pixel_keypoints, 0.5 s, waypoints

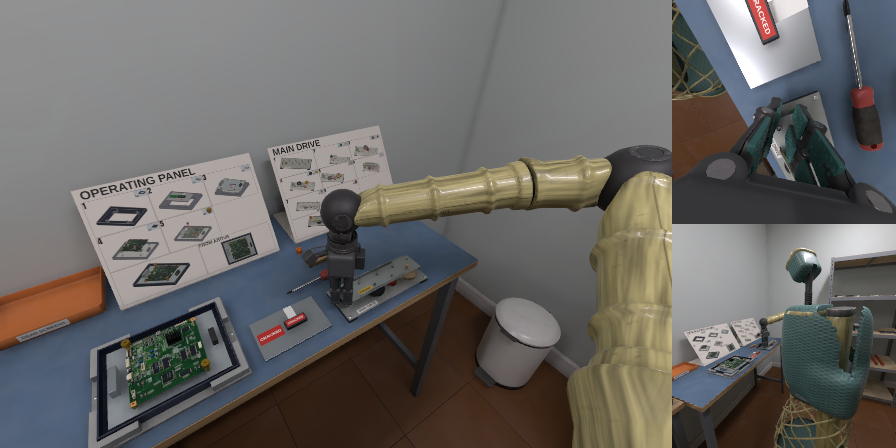R 14 164 718, 1 82 57, 10 -57 81, 17. Base. Head -20 35. Camera 605, 0 -81 -58

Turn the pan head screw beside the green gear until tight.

R506550485510613494502602479 B500500500
